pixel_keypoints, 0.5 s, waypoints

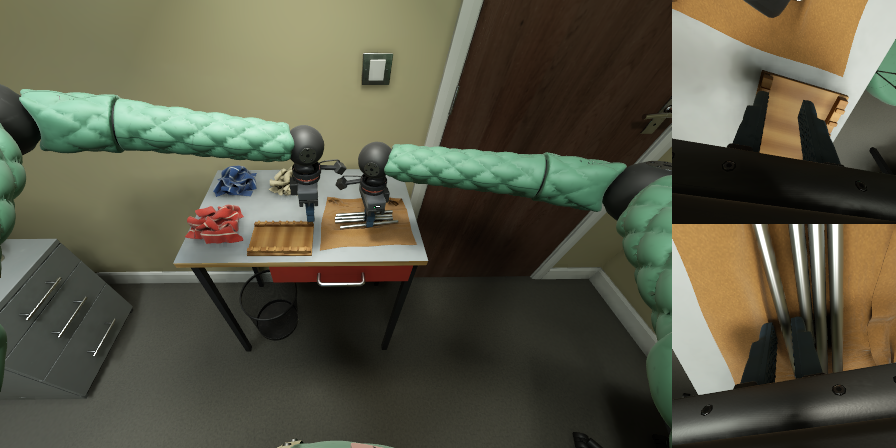R 98 -11 824, 0 69 72, -14 -72 68, 16. L -71 -32 770, 0 69 73, 7 72 -69, 30. Base. Head 0 46. Camera 1418, 0 -69 -72

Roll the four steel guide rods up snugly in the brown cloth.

R535451509533503509530490508
